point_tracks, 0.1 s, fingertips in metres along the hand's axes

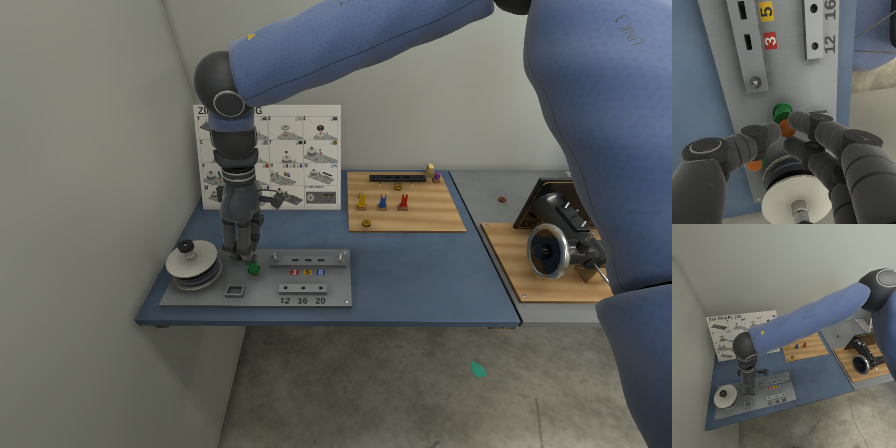R -197 56 678, -8 79 60, -18 58 -79, 4, tips 0 -14 176, 15 13 178, -15 10 178. Base. Head -5 43. Camera 596, 0 -73 -68
0: (242.1, 203.7, 0.606)
1: (249.9, 244.5, 0.688)
2: (245.6, 251.3, 0.669)
3 thumb: (0.000, -0.014, 0.176)
4 index: (0.015, 0.013, 0.178)
5 middle: (-0.015, 0.010, 0.178)
base: (0.000, 0.000, 0.000)
head: (-0.090, 0.743)

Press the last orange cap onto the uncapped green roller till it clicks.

0: (242.6, 205.6, 0.609)
1: (249.9, 246.5, 0.690)
2: (246.3, 252.3, 0.674)
3 thumb: (0.000, -0.010, 0.175)
4 index: (0.015, 0.008, 0.176)
head: (-0.090, 0.746)
